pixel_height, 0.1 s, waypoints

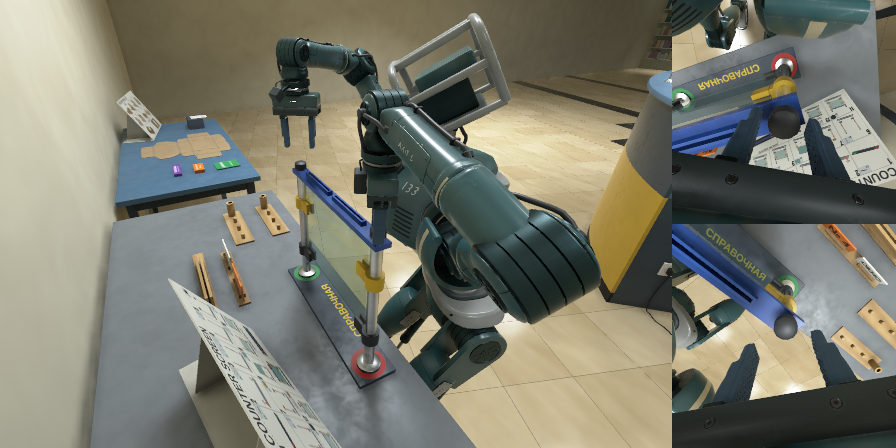R -95 277 858, 2 100 -1, -98 2 19, 56. L 76 328 520, 1 100 0, -6 0 -100, 46. Base. Camera 721, 0 52 85, 100 0 0

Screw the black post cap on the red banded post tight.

R299142444500500500500 L377228393500422500500 B500500500
